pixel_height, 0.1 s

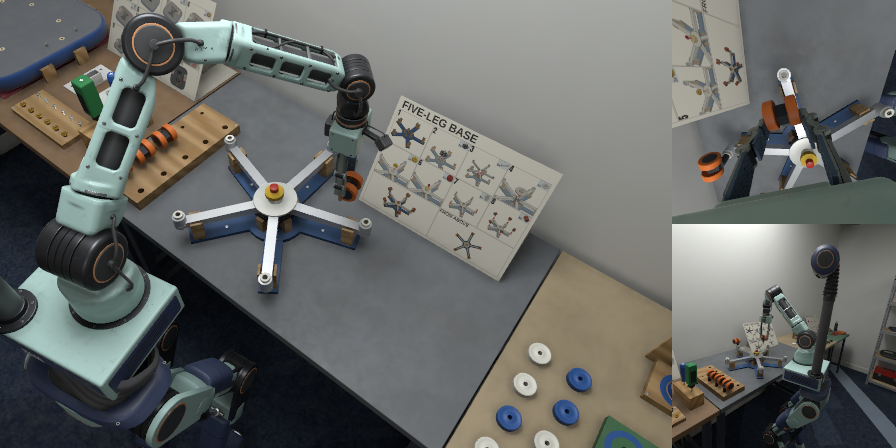R 55 882 779, -1 100 1, -36 1 -93, 52. Base. Camera 1091, 3 80 59, 100 -4 0

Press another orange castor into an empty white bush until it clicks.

R364189207500497498490
